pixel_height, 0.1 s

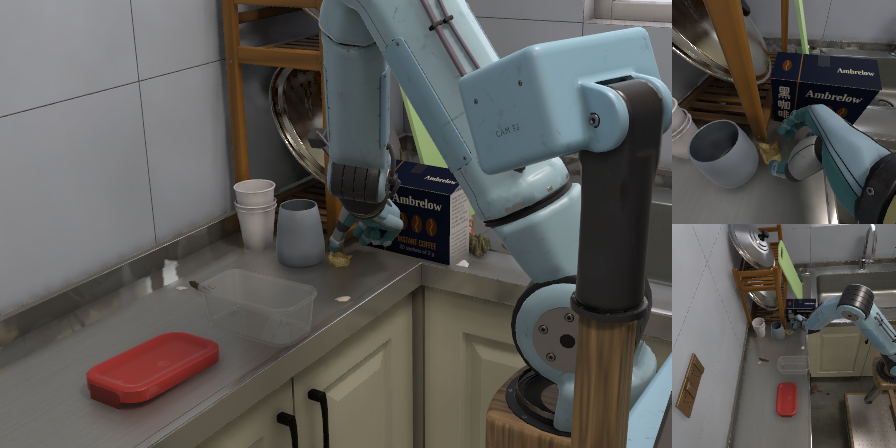R 4 536 1393, -41 82 40, 70 0 72, 44, tips 15 17 125, 23 76 125, 6 76 125, -10 40 66, -22 39 60. Camera 582, -1 34 94, 100 3 0

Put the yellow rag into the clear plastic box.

R348239043500500500499t500500500i500500500m500500500r500500500l501500499
